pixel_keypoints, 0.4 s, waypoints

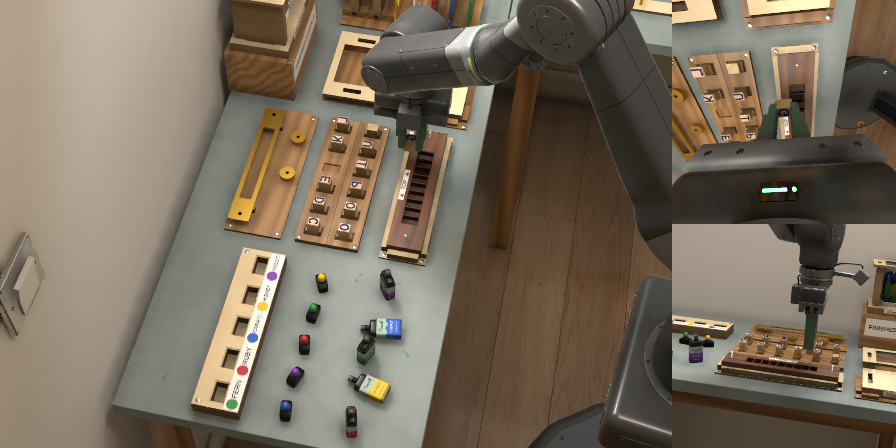R 118 -131 1756, 2 58 81, 98 17 -14, 17. Camera 1432, -2 -58 -82

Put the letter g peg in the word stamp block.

R591304511582379510594382511
